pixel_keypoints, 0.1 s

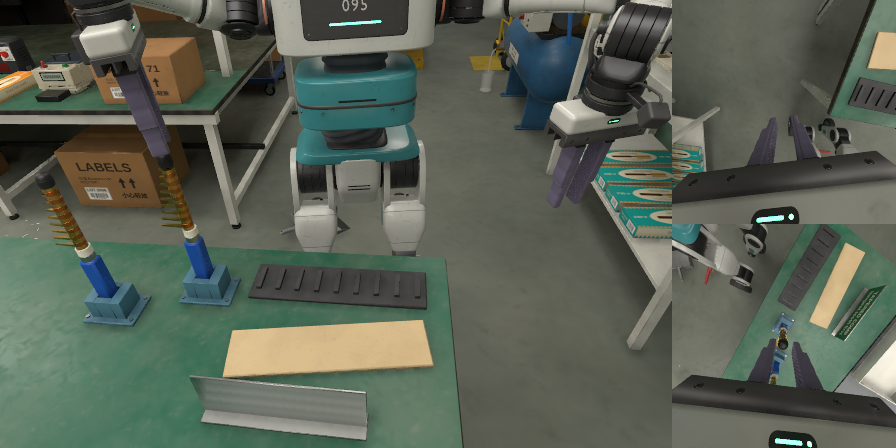R -258 -121 618, 12 77 62, 26 58 -77, 30. L 375 -46 693, 3 72 69, -97 18 -14, 26. Base. Camera 590, -6 -79 -62

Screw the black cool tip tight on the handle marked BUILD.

R292246500322363498325383500 L754362500 B500500500
